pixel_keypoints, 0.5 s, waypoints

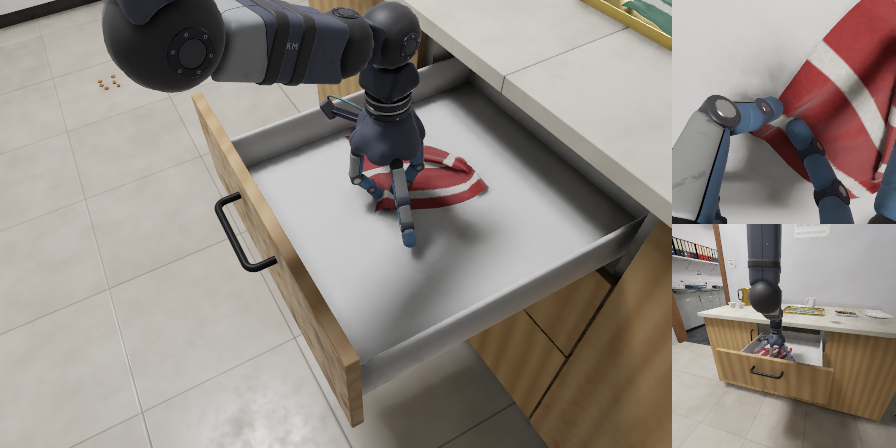R 76 -53 777, 6 64 77, 97 -21 9, 10, tips 0 -12 146, 114 0 130, 0 13 146, -111 0 132. Base. Camera 1204, -6 -64 -77

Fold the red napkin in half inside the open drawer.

R550355502543450502555445501t500509501i500500500m500492501r496500496 B500500500
